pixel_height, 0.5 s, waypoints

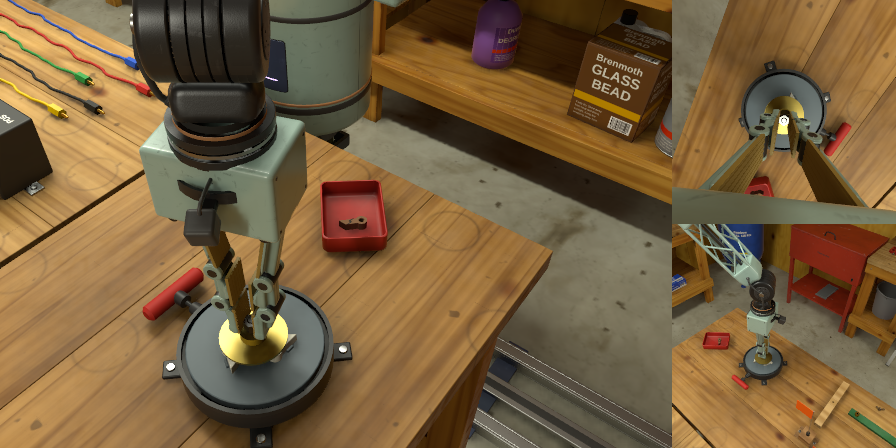R -96 564 434, 0 100 0, -95 0 31, 16. Camera 660, 0 70 71, 100 1 0

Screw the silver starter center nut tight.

R250311096500594500484
